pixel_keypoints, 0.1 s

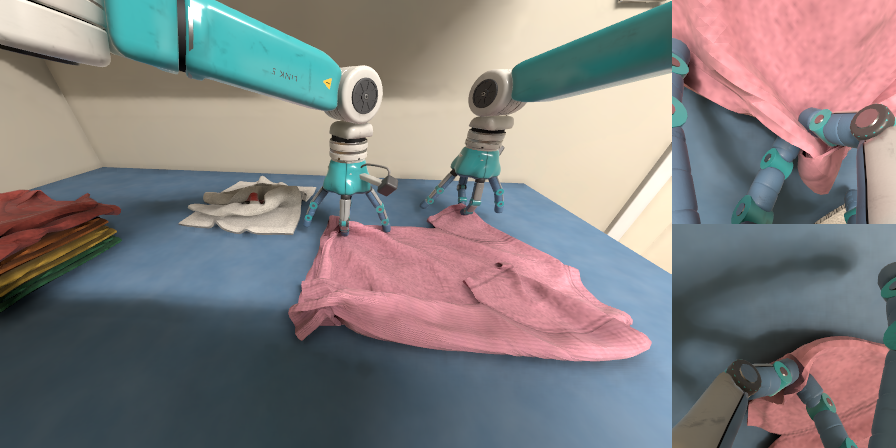R 273 -37 488, 0 85 53, -11 53 -84, 0, tips 0 4 120, 76 0 122, 0 17 120, -80 0 121. L 19 1 427, 0 85 52, -12 52 -85, 0, tips 0 21 121, 76 0 122, 0 8 120, -75 0 122. Base. Head 3 32. Camera 253, 0 -85 -52

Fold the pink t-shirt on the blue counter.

R647377475626462478629467478t500519483i500500500m500469479r496500497 L506399498503498501504491490t500477487i500500500m500528471r499500499 E499500
